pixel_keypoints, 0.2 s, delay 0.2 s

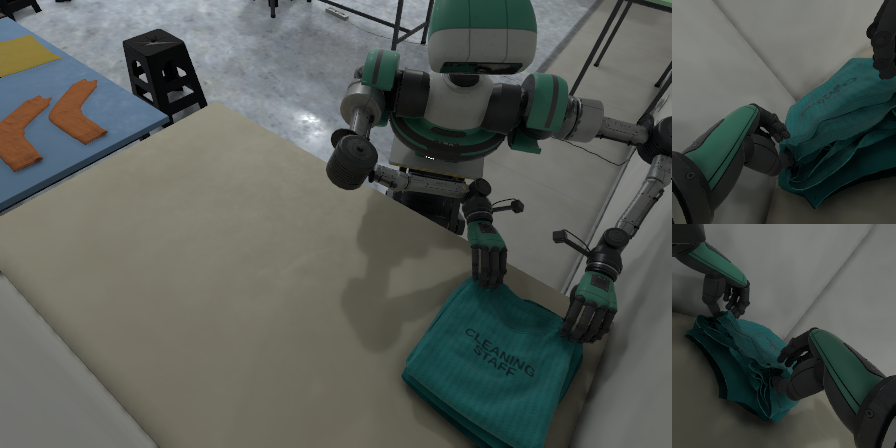R 350 130 940, -5 99 11, 2 11 -99, 23, tips 15 28 124, 21 65 125, 4 66 125, -12 64 121, -27 66 109. L 483 223 870, -35 91 23, 42 -7 91, 18, tips 16 -32 123, 21 -64 124, 4 -67 124, -13 -64 121, -28 -66 109. Base. Camera 852, 5 -66 -75

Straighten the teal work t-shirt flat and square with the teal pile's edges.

R656504504648579499655585508t500505501i500494500m500495501r500495500l500495500 L756581503727653500727659507t500498502i500504501m500506501r500505500l500505500 B500500500
